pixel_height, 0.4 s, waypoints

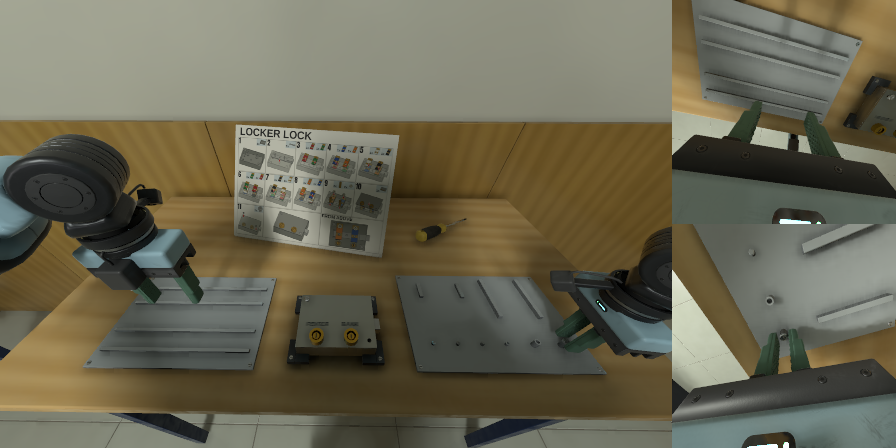R 415 411 173, 0 100 0, 12 0 99, 15. L -261 318 203, 0 100 0, 100 0 0, 60. Base. Head 0 40. Camera 444, 0 64 77, 100 0 0

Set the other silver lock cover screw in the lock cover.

R571338035500500500492 L173293126 B500500500
